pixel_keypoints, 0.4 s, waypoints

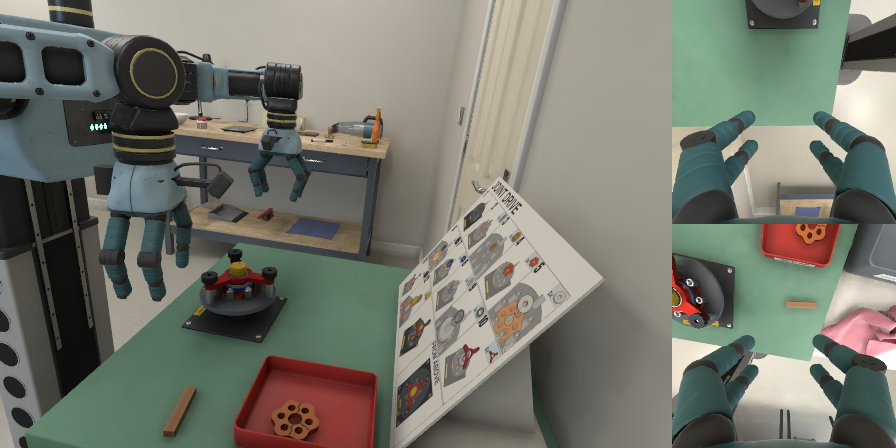R -215 56 458, -9 94 34, 3 35 -94, 59, tips 19 -38 131, 19 38 131, -19 38 131, -19 -38 131. L -122 -71 828, -9 94 34, -98 -15 16, 60, tips 18 38 131, 19 -38 131, -19 -38 131, -19 38 131. Base. Camera 403, 9 -94 -34

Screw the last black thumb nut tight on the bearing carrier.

R312421498332548501303597491t500500500m500500500r500500500 L445365500424445501461453500t500500500i500500500m500500500r500500500 B500500500
